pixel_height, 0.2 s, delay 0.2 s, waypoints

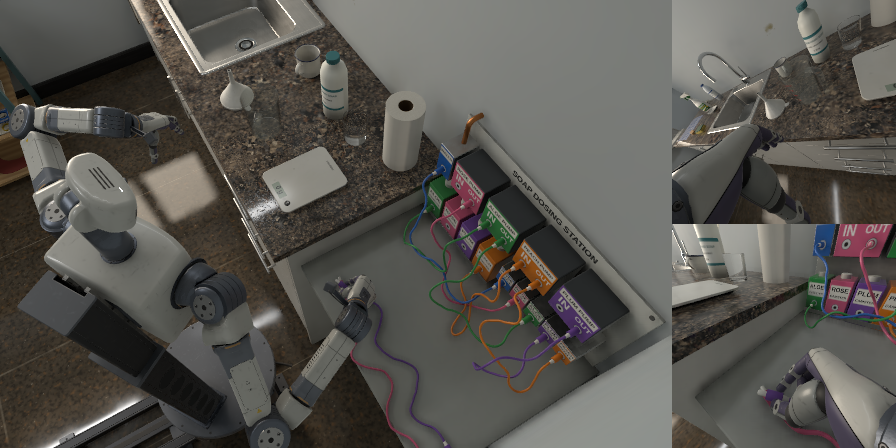R -23 1335 560, -42 81 41, 70 0 72, 4, tips 16 31 125, 17 55 126, 6 45 63, -10 42 57, -22 41 52. L -526 1104 903, 0 100 0, -46 0 -89, 96, tips 15 12 123, 21 -106 124, 4 -106 125, -13 -107 122, -28 -104 102. Base. Camera 1375, -4 87 50, 100 4 0

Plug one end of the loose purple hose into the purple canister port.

R345284040500495500496t500512496i501490496m500499500r499500500l500500500 L166144272 B500500501
